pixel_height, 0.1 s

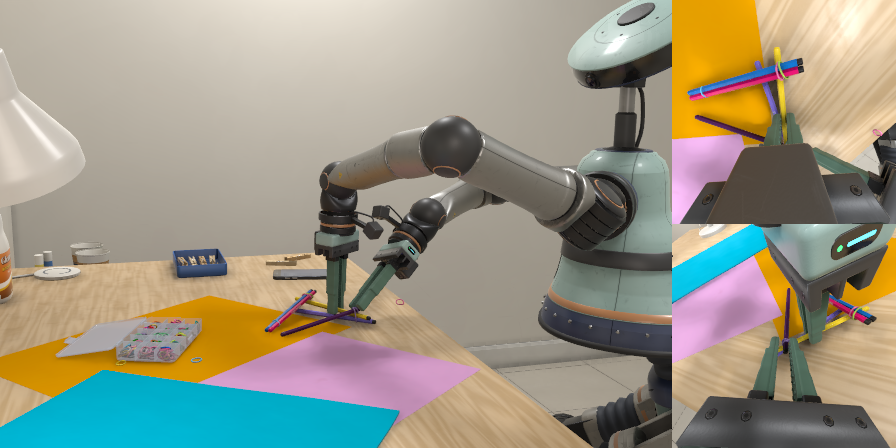R 43 381 1349, -58 61 -55, -48 29 83, 14. L 0 392 1370, -3 100 2, 59 0 81, 7. Camera 417, 0 17 98, 100 0 0

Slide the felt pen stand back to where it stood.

R359303035500500500500 L335305025500500500493
